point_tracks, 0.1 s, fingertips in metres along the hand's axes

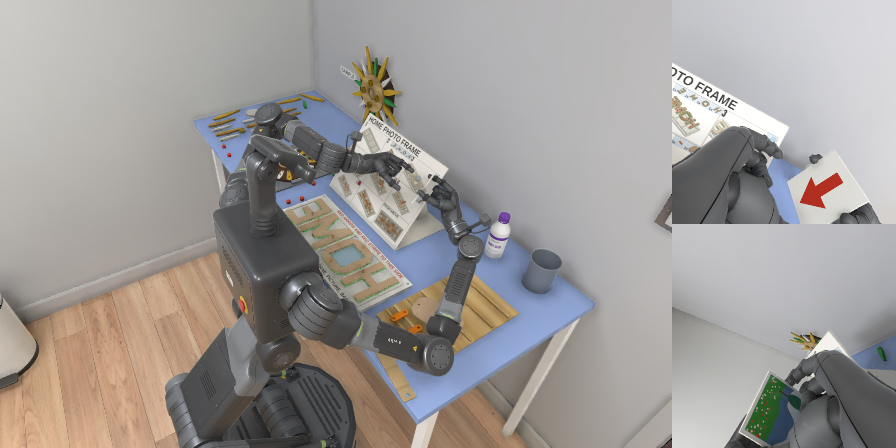R 262 -111 1285, -81 -58 7, 48 -59 65, 47, tips 15 5 124, 15 89 125, 6 45 63, -10 42 56, -22 42 51. L 198 -136 1311, 79 61 -5, -49 57 -65, 59, tips 15 4 124, 15 -97 126, 6 -44 74, -10 -41 66, -21 -39 60. Base. Camera 1068, 0 -75 -66
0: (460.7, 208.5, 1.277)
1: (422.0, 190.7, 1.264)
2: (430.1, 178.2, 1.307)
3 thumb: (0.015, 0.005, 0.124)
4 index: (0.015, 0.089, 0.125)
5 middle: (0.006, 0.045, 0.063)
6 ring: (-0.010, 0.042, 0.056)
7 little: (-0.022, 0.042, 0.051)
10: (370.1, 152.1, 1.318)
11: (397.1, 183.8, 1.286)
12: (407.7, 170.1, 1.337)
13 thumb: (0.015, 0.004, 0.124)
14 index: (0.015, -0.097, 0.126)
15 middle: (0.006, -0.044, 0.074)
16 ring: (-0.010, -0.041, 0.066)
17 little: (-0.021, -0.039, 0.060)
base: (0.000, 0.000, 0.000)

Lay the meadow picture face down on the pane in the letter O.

0: (458.5, 208.5, 1.280)
1: (421.8, 187.7, 1.269)
2: (428.3, 178.4, 1.303)
3 thumb: (0.015, 0.017, 0.124)
4 index: (0.015, 0.077, 0.125)
7 little: (-0.021, 0.041, 0.051)
10: (370.1, 152.1, 1.318)
11: (397.1, 183.8, 1.286)
12: (407.6, 170.2, 1.337)
14 index: (0.015, -0.097, 0.125)
17 little: (-0.021, -0.039, 0.059)
